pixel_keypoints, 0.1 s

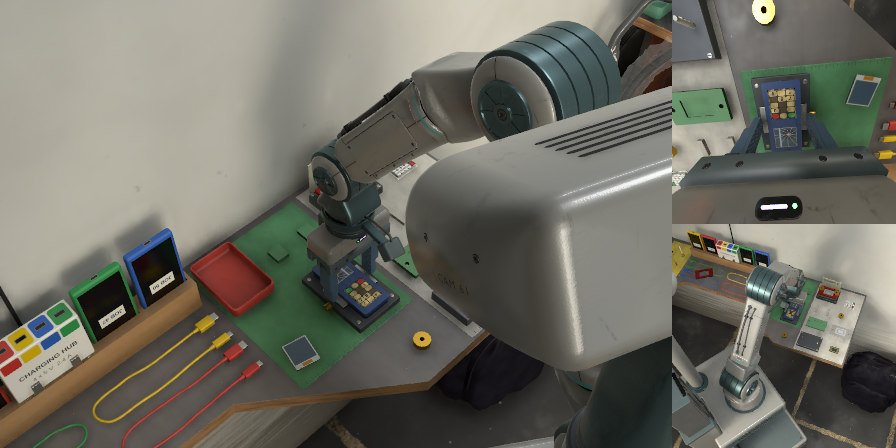R 20 78 1151, 3 66 75, -73 52 -43, 63. Base. Camera 952, -4 -66 -75

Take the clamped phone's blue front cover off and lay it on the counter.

R512497500527564495499595506 B500500500
